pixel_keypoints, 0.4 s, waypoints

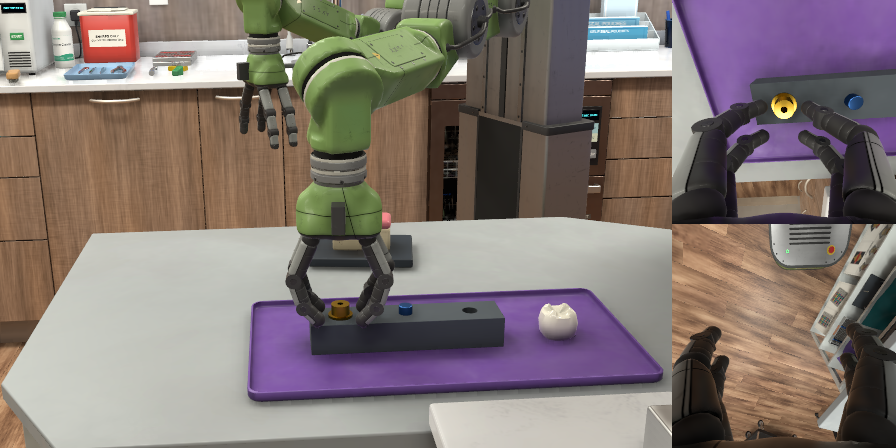R -128 -169 1626, 2 95 31, 46 27 -85, 126, tips 18 -74 147, 18 74 147, -18 74 147, -18 -74 147. L 5 94 975, 1 95 31, 100 -1 -2, 34, tips 19 25 146, 18 -25 147, -18 -24 146, -18 25 147. Base. Camera 449, -1 -95 -31

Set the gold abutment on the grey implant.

R429267500 L502472500516624500489624499t500488500i500513500m500512500r500487500 B500500500
